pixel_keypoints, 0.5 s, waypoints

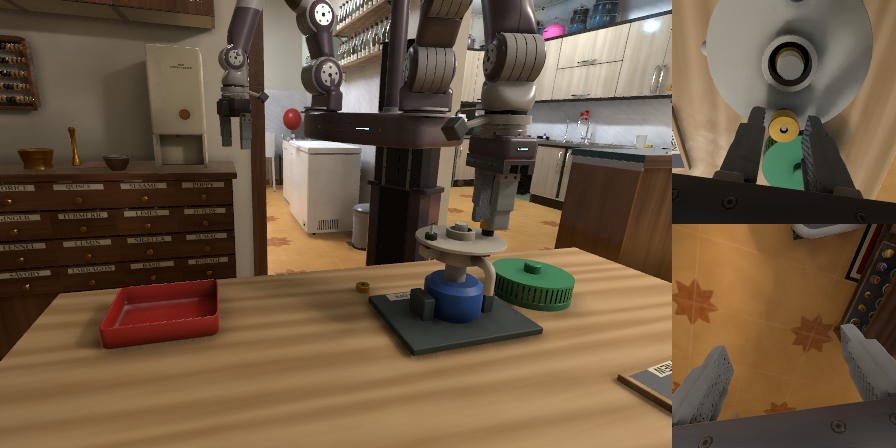R -286 -230 1064, -3 96 28, 70 22 -68, 94. L 236 -10 570, -3 96 28, -20 -28 94, 34. Base. Camera 305, 3 -96 -27

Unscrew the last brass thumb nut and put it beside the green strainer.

R398313500390377500410381500 L664370500660485486642493515 B500500500
